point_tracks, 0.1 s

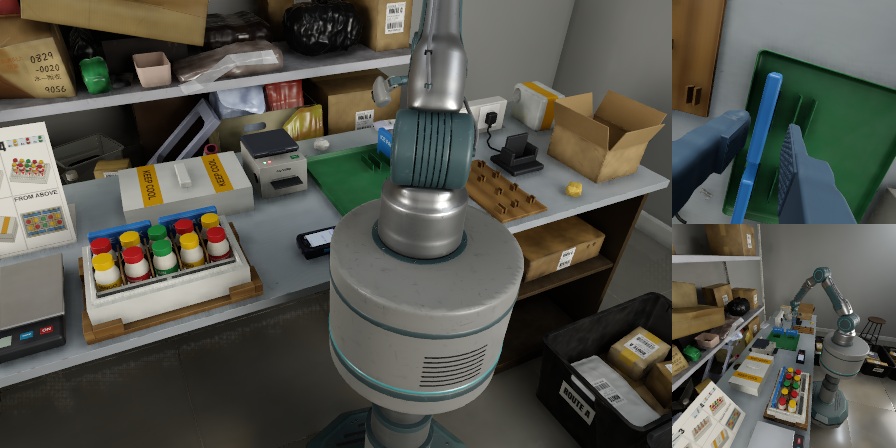R 223 -233 1405, -2 82 58, -92 22 -34, 32. Base. Camera 790, 1 -81 -58
0: (420.9, 96.6, 1.336)
1: (424.1, 136.9, 1.413)
2: (407.7, 140.0, 1.396)
base: (0.000, 0.000, 0.000)

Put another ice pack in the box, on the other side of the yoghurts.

0: (423.2, 106.3, 1.358)
1: (426.5, 145.3, 1.437)
2: (410.4, 148.6, 1.419)
